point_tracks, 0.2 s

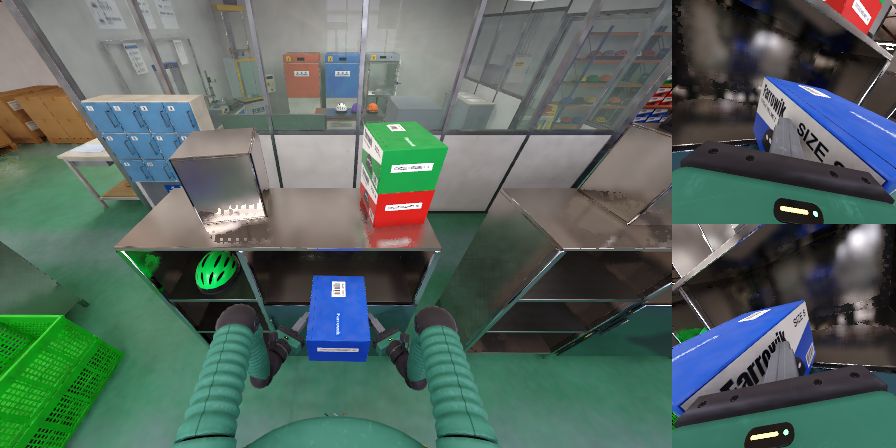R 140 388 935, -47 -44 77, 88 -23 41, 0. L -121 385 935, 47 -43 77, 88 25 -40, 0. Base. Head 0 41. Camera 1947, 0 -75 -66
0: (387.3, 340.1, 0.843)
1: (366.7, 317.0, 0.931)
2: (370.6, 315.0, 0.939)
10: (287.7, 338.8, 0.843)
11: (308.0, 316.1, 0.931)
12: (304.0, 314.1, 0.940)
base: (0.000, 0.000, 0.000)
head: (0.001, 0.719)

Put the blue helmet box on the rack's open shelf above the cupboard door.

0: (384.8, 338.3, 0.850)
1: (363.9, 315.8, 0.936)
2: (367.8, 313.8, 0.945)
10: (290.3, 337.1, 0.850)
11: (310.9, 315.1, 0.937)
12: (307.0, 313.0, 0.945)
base: (0.049, -0.001, -0.002)
